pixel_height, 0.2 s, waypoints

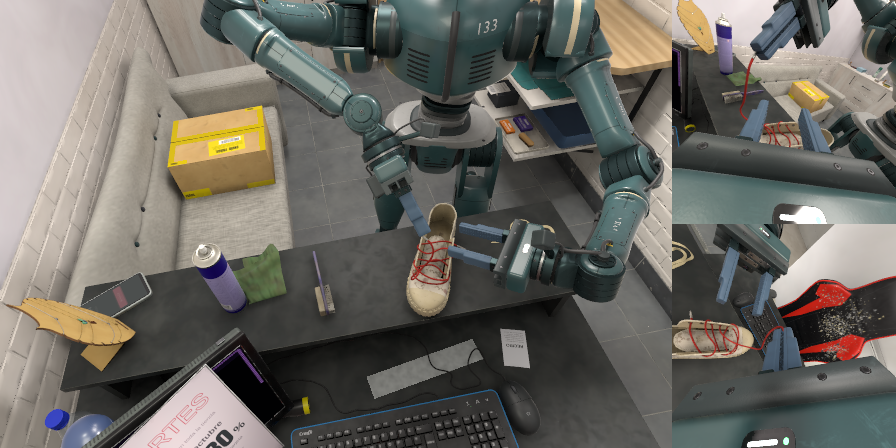R 91 556 418, 41 59 -70, -13 -72 -68, 2. L 164 612 427, -84 19 51, 51 -5 86, 44. Base. Camera 785, -7 79 61, 100 9 0

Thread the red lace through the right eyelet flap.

R417233211485490502498 L460240173500500500500
